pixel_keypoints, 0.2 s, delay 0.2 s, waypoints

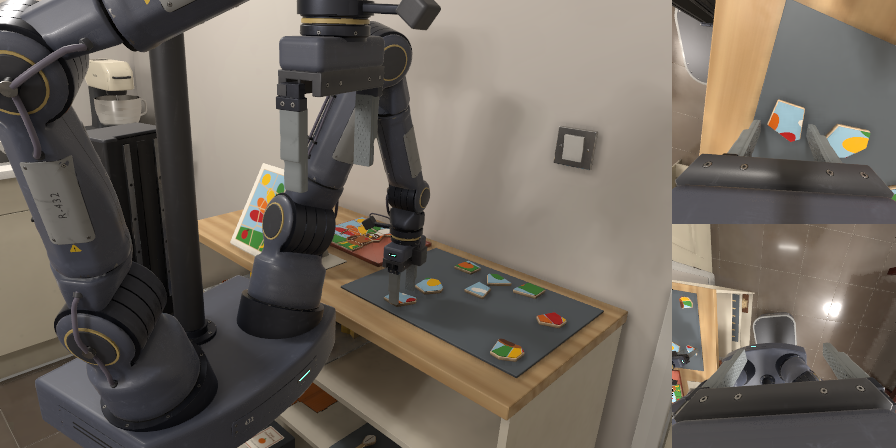R -3 -59 541, -2 94 35, -55 28 -79, 110. L 145 148 1197, -2 94 35, 56 -28 78, 66. Base. Camera 587, 2 -94 -35

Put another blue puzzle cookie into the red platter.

R497220501529393501456432501 L568522501 B500500499
